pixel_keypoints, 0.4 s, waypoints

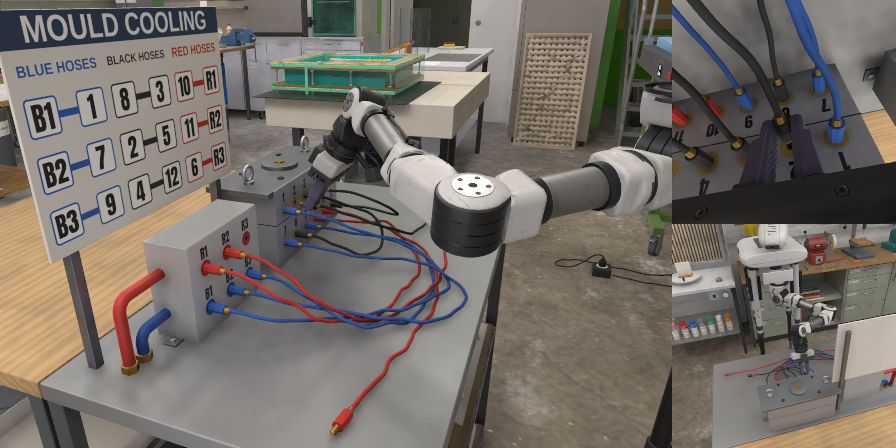R -48 -45 1072, -45 74 50, -37 35 -86, 15. Base. Camera 489, -2 -92 -38

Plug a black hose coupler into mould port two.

R497392502473461496469466508 B500500500
